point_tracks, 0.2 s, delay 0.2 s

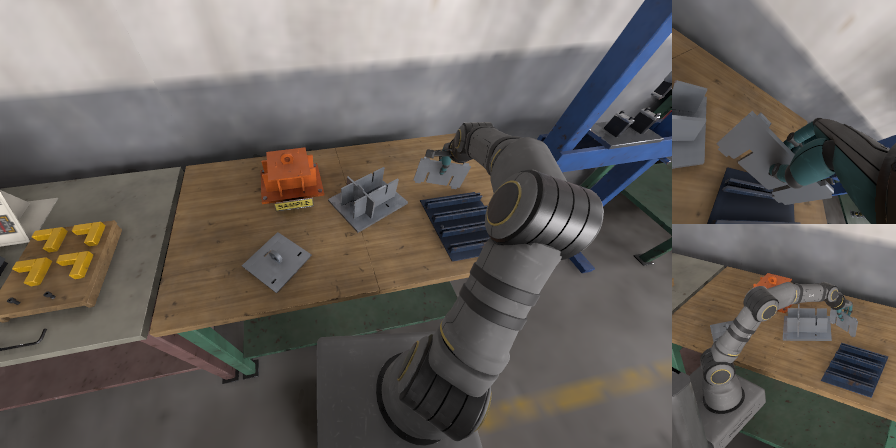R 311 -159 780, 2 58 82, 25 -79 56, 1, tips 13 31 104, 20 44 105, 5 45 105. Base. Camera 696, 0 -61 -79
0: (455.8, 133.6, 0.682)
1: (441.2, 170.9, 0.775)
2: (441.4, 166.1, 0.786)
3: (0.013, 0.031, 0.104)
4: (0.020, 0.044, 0.105)
5: (0.005, 0.045, 0.105)
base: (0.000, 0.000, 0.000)

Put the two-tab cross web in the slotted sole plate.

0: (423.2, 127.3, 0.693)
1: (412.3, 164.2, 0.788)
2: (415.2, 160.3, 0.797)
3: (0.014, 0.047, 0.098)
4: (0.018, 0.036, 0.102)
5: (0.005, 0.039, 0.102)
